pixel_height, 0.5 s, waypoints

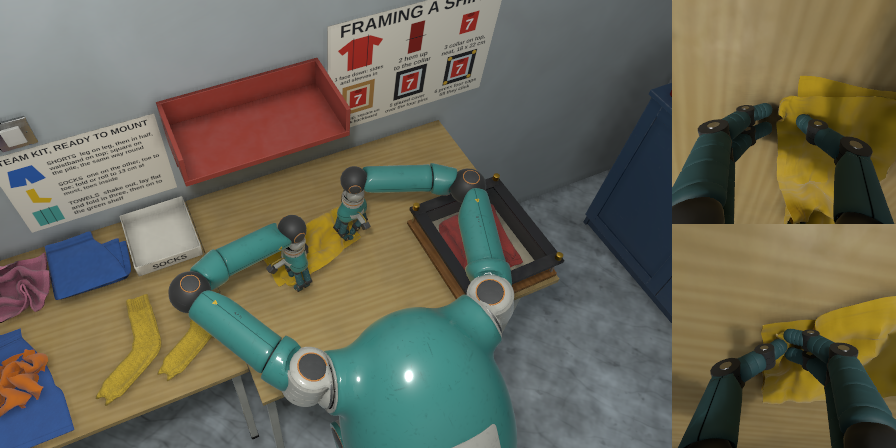R 59 1456 1029, 0 100 -1, -84 -1 -54, 0, tips 0 -5 142, 12 8 144, -12 8 144. L -97 1469 879, -1 100 -1, -57 0 82, 26, tips 0 22 145, 12 -21 147, -12 -21 146. Base. Camera 1491, 1 81 59, 100 -1 0

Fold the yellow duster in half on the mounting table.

R350231034t500516491i500488494m500488495 L295279015500500500501t500500500i500500500m500500500
